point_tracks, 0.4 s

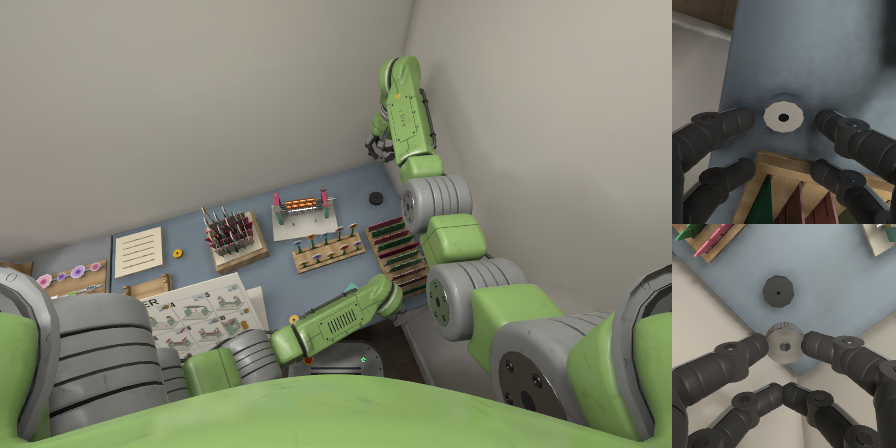R 143 -213 829, 2 40 91, -94 -31 16, 18, tips 18 -16 146, 18 18 146, -18 4 146, -18 -7 146. L 159 238 861, 22 31 92, -59 -71 38, 36, tips 18 26 147, 18 -26 147, -18 -26 146, -18 26 147. Base. Head 0 62. Camera 895, 0 -47 -88
0: (389.3, 122.2, 0.719)
1: (389.0, 153.5, 0.826)
2: (376.7, 150.0, 0.832)
3: (0.018, -0.016, 0.146)
4: (0.018, 0.018, 0.146)
5: (-0.018, 0.004, 0.146)
6: (-0.018, -0.007, 0.146)
10: (383.9, 297.4, 0.750)
11: (380.3, 292.5, 0.871)
12: (392.3, 307.1, 0.850)
13: (0.018, 0.026, 0.147)
14: (0.018, -0.026, 0.147)
15: (-0.018, -0.026, 0.146)
16: (-0.018, 0.026, 0.147)
base: (0.000, 0.000, 0.000)
head: (0.000, 1.081)

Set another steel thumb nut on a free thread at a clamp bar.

0: (389.2, 122.2, 0.719)
1: (386.6, 152.8, 0.827)
2: (379.0, 150.7, 0.830)
3: (0.018, -0.007, 0.143)
4: (0.018, 0.005, 0.141)
5: (-0.018, -0.009, 0.140)
6: (-0.018, 0.006, 0.140)
10: (383.4, 298.0, 0.753)
11: (380.5, 293.8, 0.873)
12: (391.1, 306.8, 0.854)
13: (0.018, 0.022, 0.147)
14: (0.018, -0.022, 0.147)
15: (-0.018, -0.022, 0.146)
16: (-0.018, 0.022, 0.147)
